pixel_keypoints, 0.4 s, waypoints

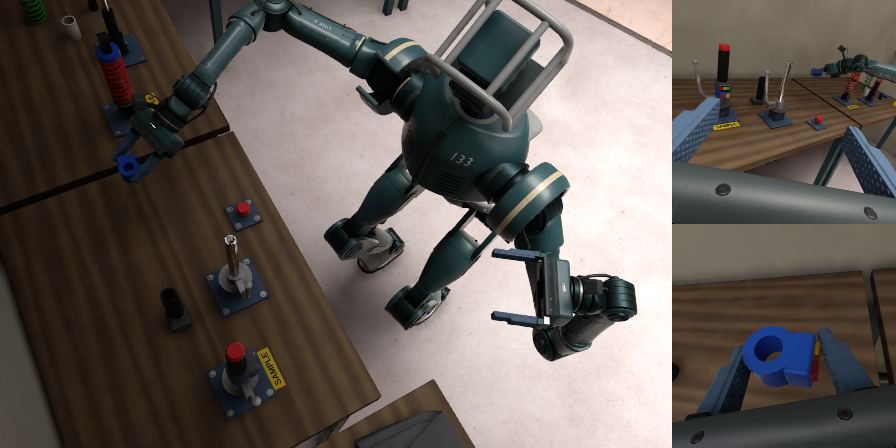R -441 -121 1213, -67 73 10, -69 -67 28, 60. L 291 107 1025, -99 -13 3, 13 -87 47, 110. Base. Camera 1227, 10 -46 -88

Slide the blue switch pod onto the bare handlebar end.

R398379421354446432345403438 L728601500 B500500500
